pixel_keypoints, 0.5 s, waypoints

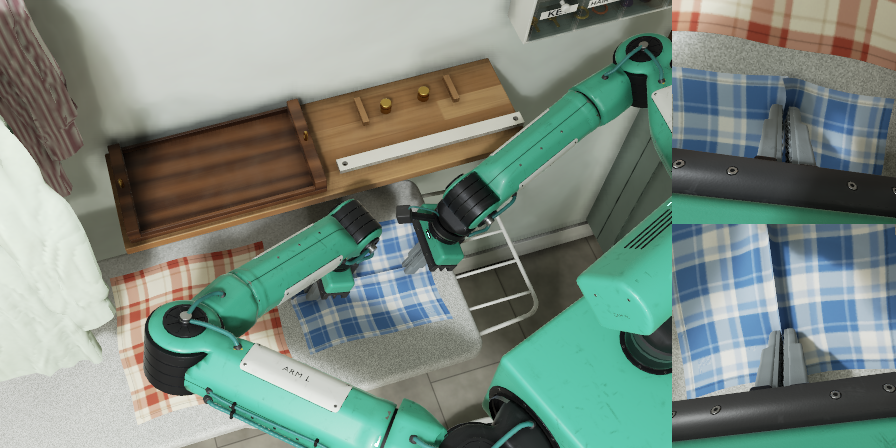R 135 75 1584, -41 55 73, -26 -84 48, 2. L -42 119 1558, -33 54 77, -26 -84 48, 5. Base. Camera 2311, 0 -49 -87

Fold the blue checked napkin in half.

R603462475571522479566502480 L494505477469545480471559482 B500500500
